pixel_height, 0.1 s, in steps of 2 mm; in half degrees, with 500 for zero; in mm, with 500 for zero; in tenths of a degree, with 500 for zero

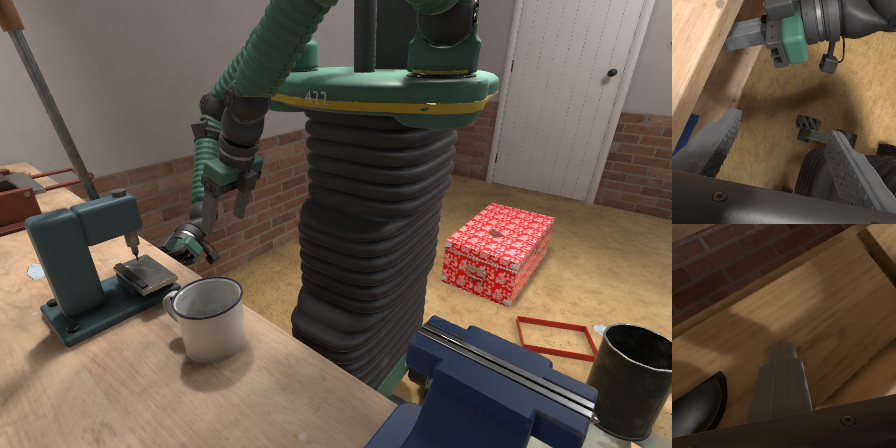R -403 476 649, -20 30 -93, 86 -40 -31, 0. L -235 324 698, -34 92 19, 51 1 86, 76. Base. Camera 1253, -1 44 90, 100 2 0

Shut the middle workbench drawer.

R145296388500500500500 L222219464500500500500 B500500500
